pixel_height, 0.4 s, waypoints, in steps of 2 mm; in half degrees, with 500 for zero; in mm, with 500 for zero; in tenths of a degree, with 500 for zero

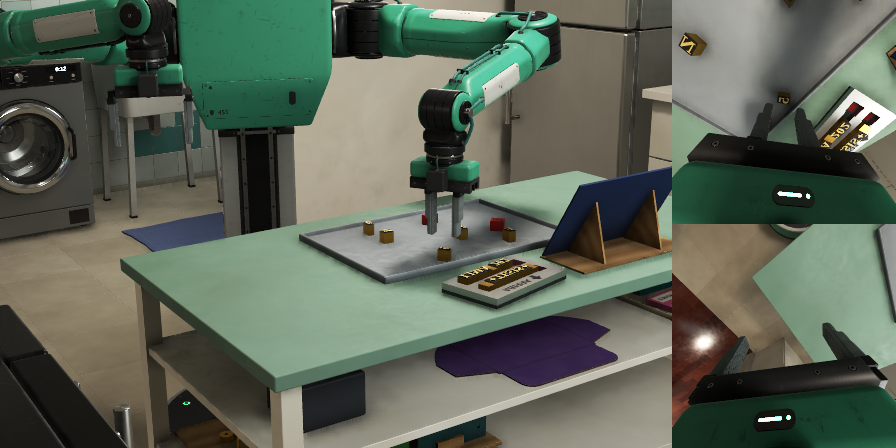R -319 350 1695, 0 100 0, 99 0 12, 110. L 178 523 1697, 0 100 0, 89 0 -46, 34. Base. Camera 1450, -1 29 96, 100 2 0

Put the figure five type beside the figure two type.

R152137550 L442247445500500500500 B500500500
